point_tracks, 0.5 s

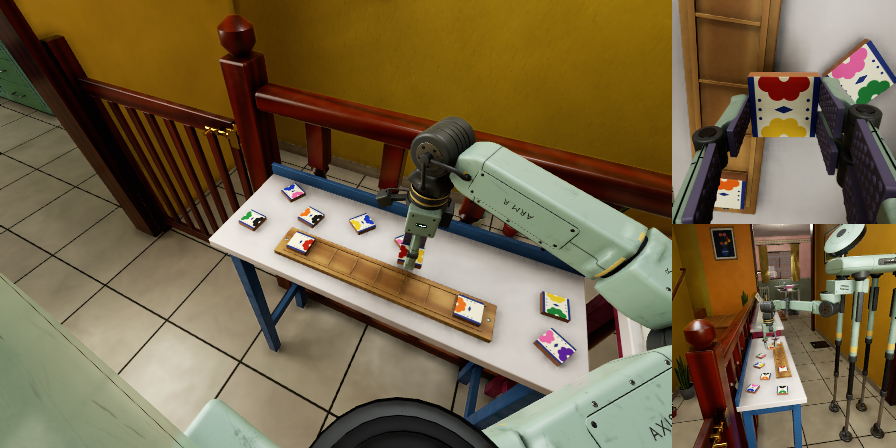R 155 54 629, 1 67 74, 31 -71 64, 48. Base. Camera 572, 0 -67 -74
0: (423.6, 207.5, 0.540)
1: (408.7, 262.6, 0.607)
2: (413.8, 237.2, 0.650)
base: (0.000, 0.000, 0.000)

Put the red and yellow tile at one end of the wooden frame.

0: (342.9, 198.2, 0.558)
1: (335.8, 251.1, 0.629)
2: (347.5, 230.0, 0.666)
